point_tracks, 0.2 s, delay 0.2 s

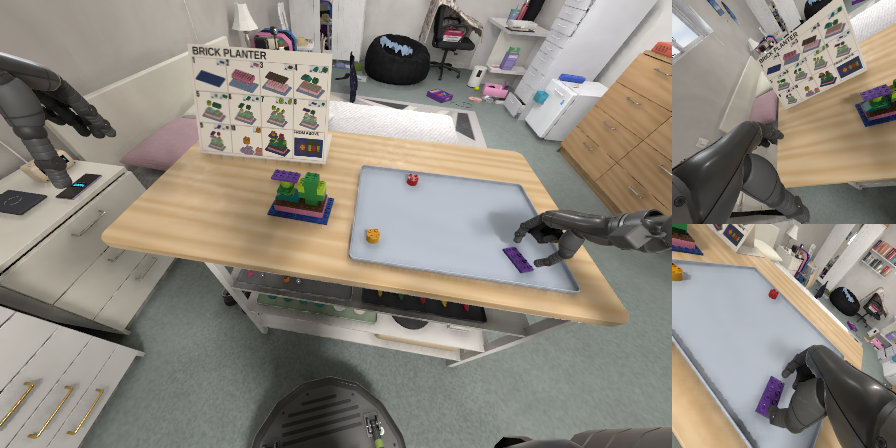R 423 56 491, -14 65 75, -20 -76 62, 29, tips 16 16 124, 15 77 126, 6 44 74, -10 40 66, -21 39 60. L -342 -99 306, -3 64 77, 20 76 -62, 96, tips 15 12 123, 21 -106 124, 4 -106 125, -13 -107 122, -28 -104 102. Base. Head -11 40. Camera 447, 4 -64 -77
0: (581.4, 210.5, 0.401)
1: (537.4, 258.2, 0.475)
2: (520.7, 239.5, 0.506)
3: (0.016, 0.016, 0.124)
4: (0.015, 0.077, 0.126)
5: (0.006, 0.044, 0.074)
6: (-0.010, 0.040, 0.066)
7: (-0.021, 0.039, 0.060)
10: (-22.3, 37.5, 0.213)
11: (58.8, 176.8, 0.270)
12: (102.0, 128.6, 0.342)
13: (0.015, 0.012, 0.123)
14: (0.021, -0.106, 0.124)
15: (0.004, -0.106, 0.125)
16: (-0.013, -0.107, 0.122)
17: (-0.028, -0.104, 0.102)
base: (0.000, 0.000, 0.000)
head: (-0.201, 0.701)

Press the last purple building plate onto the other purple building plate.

0: (571.4, 218.4, 0.418)
1: (530.3, 263.3, 0.492)
2: (514.6, 244.9, 0.522)
3: (0.015, 0.017, 0.124)
4: (0.015, 0.078, 0.126)
6: (-0.010, 0.040, 0.065)
10: (-22.5, 37.6, 0.213)
11: (58.7, 176.9, 0.270)
12: (102.0, 128.7, 0.342)
head: (-0.198, 0.701)
